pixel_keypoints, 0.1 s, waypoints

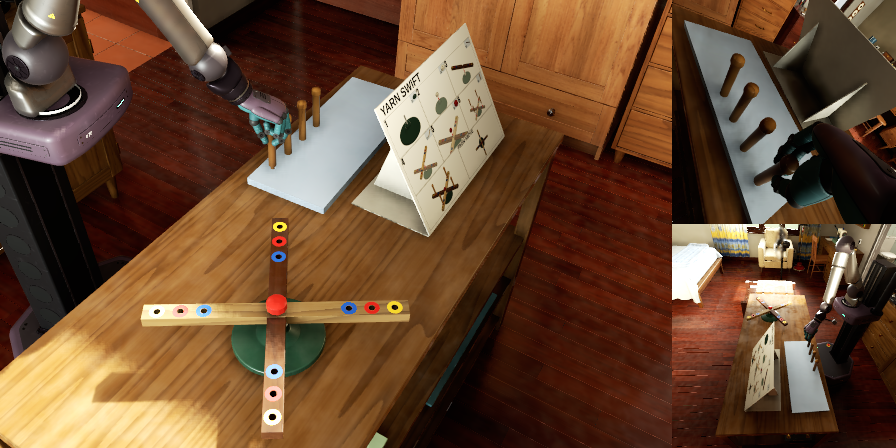R -144 -189 1456, -1 72 69, 99 -8 10, 8, tips 15 35 124, 24 61 125, 6 54 124, -10 40 61, -21 39 55. Camera 979, 2 -72 -69

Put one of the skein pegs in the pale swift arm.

R434288469432360471442360471t501512496i498491497m500496498r500500498l500500498
